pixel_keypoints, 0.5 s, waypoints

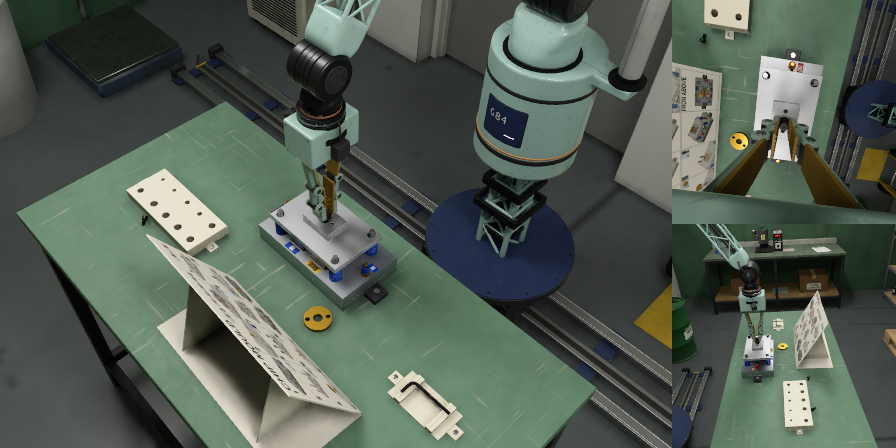R -23 -38 1423, 1 67 74, 73 -51 45, 16. Base. Camera 1198, -1 -66 -75

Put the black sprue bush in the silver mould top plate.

R486415507484481509491474504 B500500500
